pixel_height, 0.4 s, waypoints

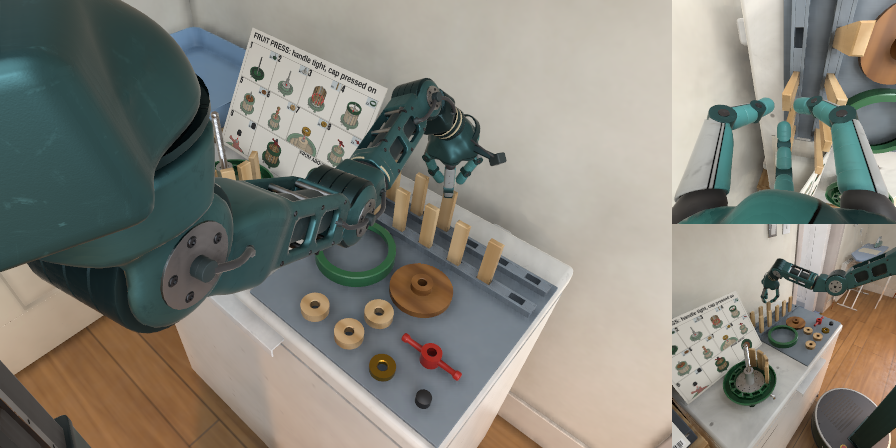R 232 641 763, 14 98 15, -94 18 -29, 28, tips 0 -22 153, 19 11 153, -19 11 153. Base. Camera 789, 1 71 71, 100 -1 0

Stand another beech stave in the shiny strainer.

R446194113500501500499t500500500i500500500m500500500 B500500500
